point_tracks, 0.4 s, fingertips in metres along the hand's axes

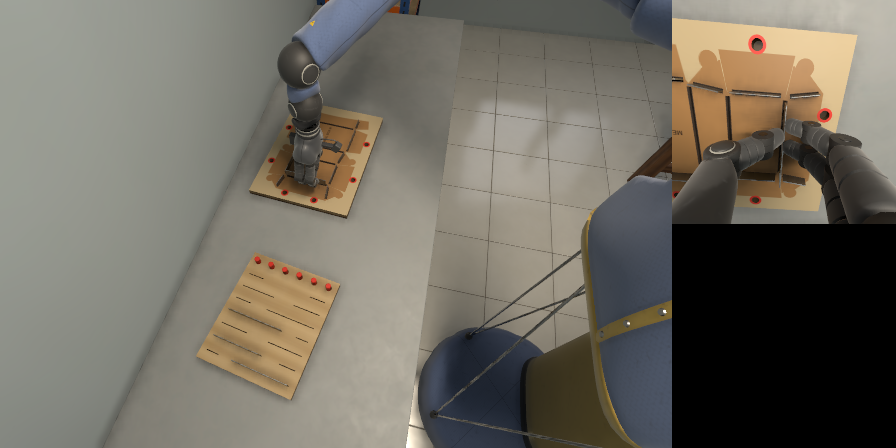R -70 -139 1073, -1 50 87, -30 83 -47, 0, tips 0 -11 176, 15 10 178, -15 9 177. Base. Camera 904, -4 -50 -86
0: (308.1, 146.0, 0.969)
1: (311.6, 171.7, 1.078)
2: (309.3, 177.0, 1.068)
3 thumb: (0.000, -0.011, 0.176)
4 index: (0.015, 0.010, 0.178)
5 middle: (-0.015, 0.009, 0.177)
base: (0.000, 0.000, 0.000)

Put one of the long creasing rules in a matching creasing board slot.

0: (309.2, 147.2, 0.971)
1: (312.5, 172.6, 1.080)
2: (310.2, 178.0, 1.071)
3 thumb: (0.000, -0.003, 0.172)
4 index: (0.015, 0.004, 0.175)
5 middle: (-0.015, 0.004, 0.175)
